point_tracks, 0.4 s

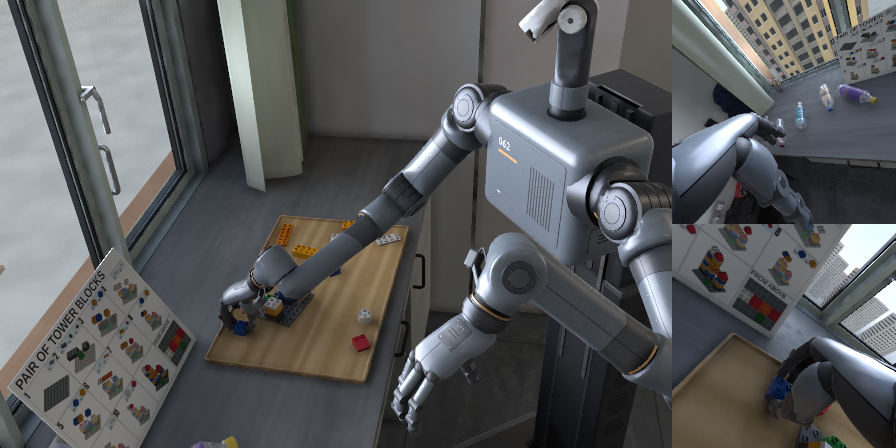R -226 241 1795, 6 82 57, -94 -15 31, 31, tips 17 23 124, 26 70 124, 6 70 124, -13 40 67. L 145 238 1065, 7 81 58, 91 -29 31, 96, tips 17 13 122, 29 -106 123, 6 -107 125, -18 -107 121. Base. Camera 1240, -7 -82 -58
0: (233.4, 284.9, 1.727)
1: (249.8, 325.8, 1.787)
2: (230.6, 321.7, 1.803)
3: (0.017, 0.023, 0.124)
4: (0.026, 0.070, 0.124)
5: (0.006, 0.070, 0.124)
6: (-0.013, 0.040, 0.067)
10: (438.1, 329.2, 0.996)
11: (472.1, 376.7, 1.082)
12: (401.2, 406.3, 1.047)
13: (0.017, 0.013, 0.122)
14: (0.029, -0.106, 0.123)
15: (0.006, -0.107, 0.125)
16: (-0.018, -0.107, 0.121)
base: (0.000, 0.000, 0.000)

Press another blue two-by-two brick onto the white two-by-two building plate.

0: (233.2, 284.1, 1.727)
1: (246.3, 324.5, 1.789)
2: (234.2, 321.9, 1.800)
3: (0.019, 0.041, 0.119)
4: (0.025, 0.061, 0.123)
5: (0.006, 0.062, 0.122)
6: (-0.013, 0.040, 0.065)
10: (438.1, 329.2, 0.996)
11: (472.2, 376.8, 1.082)
12: (401.3, 406.4, 1.047)
